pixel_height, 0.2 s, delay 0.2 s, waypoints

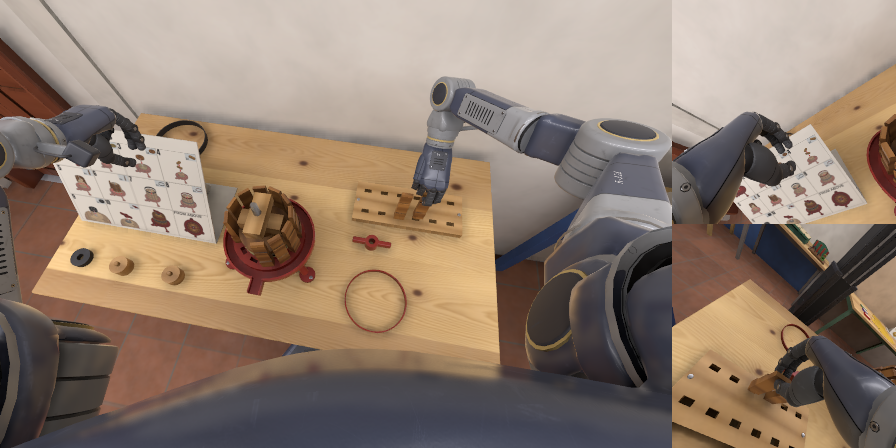R 234 640 376, 0 100 0, -17 0 -98, 5, tips 16 38 123, 24 59 125, 6 58 125, -9 40 58, -21 40 52. L -377 436 347, 2 98 17, -11 18 -98, 18, tips 15 -30 125, 24 -63 126, 6 -63 126, -10 -41 66, -22 -39 60. Base. Head -5 65. Camera 794, 0 91 42, 100 0 0

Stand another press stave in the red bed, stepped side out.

R438175240500500500495t502516494i498492497m499492497r500500500l500500499 L131151358499502500501t500500500i500500500m500500500r500500500l501500499 B500500500
